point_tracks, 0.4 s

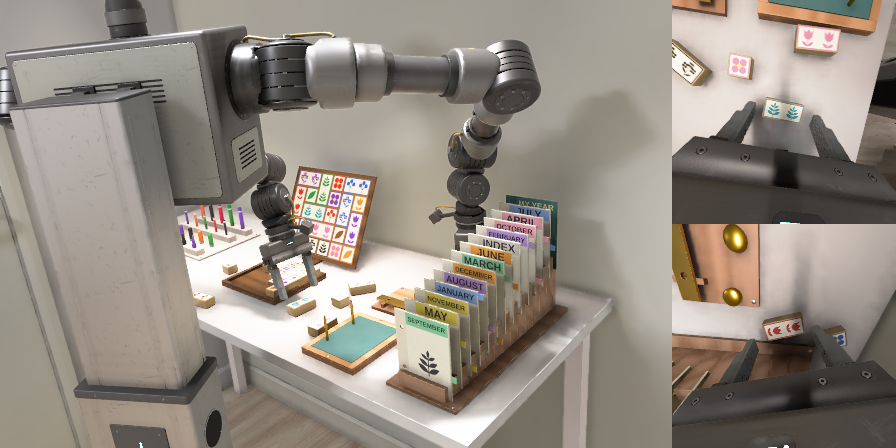R 308 116 1347, 13 94 32, 42 -34 84, 76. L -87 147 1392, 29 95 10, -76 29 -58, 76. Base. Camera 1452, -11 -94 -33
0: (469.6, 224.4, 1.309)
1: (468.0, 284.0, 1.306)
2: (477.7, 266.2, 1.387)
10: (281.9, 237.4, 1.380)
11: (280.3, 294.2, 1.365)
12: (313.7, 279.5, 1.420)
base: (0.000, 0.000, 0.000)

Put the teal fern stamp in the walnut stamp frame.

0: (469.4, 226.7, 1.310)
1: (467.9, 286.2, 1.308)
2: (477.7, 268.2, 1.389)
10: (281.9, 237.3, 1.381)
11: (280.3, 294.2, 1.365)
12: (313.7, 279.5, 1.420)
